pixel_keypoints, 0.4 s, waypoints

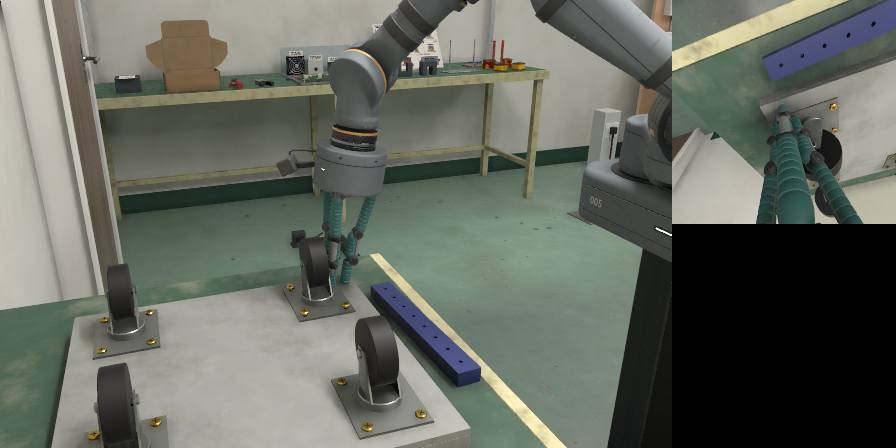R -2 77 887, -13 94 33, 66 33 -68, 20. Base. Camera 1215, -2 -93 -36

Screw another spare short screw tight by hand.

R499456520481570491507573521 B500500500
